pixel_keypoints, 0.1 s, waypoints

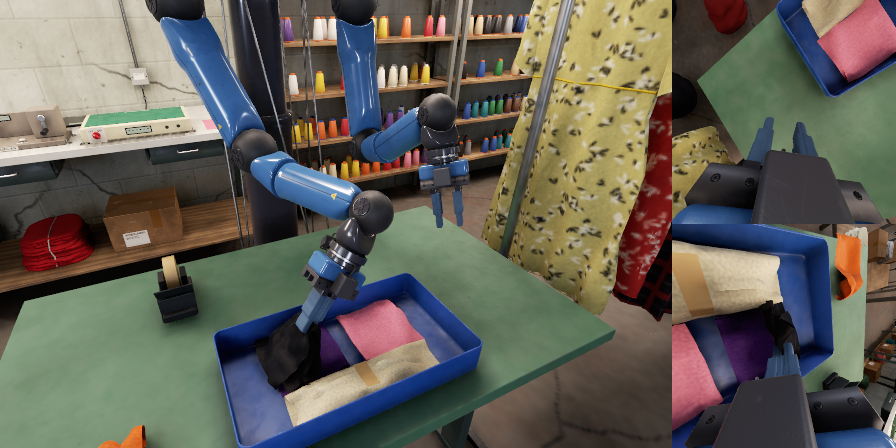R -51 173 645, -50 86 7, -72 -37 -59, 3. L 241 -8 785, 16 97 16, -91 9 40, 30. Base. Camera 548, -1 -87 -49

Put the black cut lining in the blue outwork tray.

R510564515482653516470648512 L605409501600495501624492500 B501500500
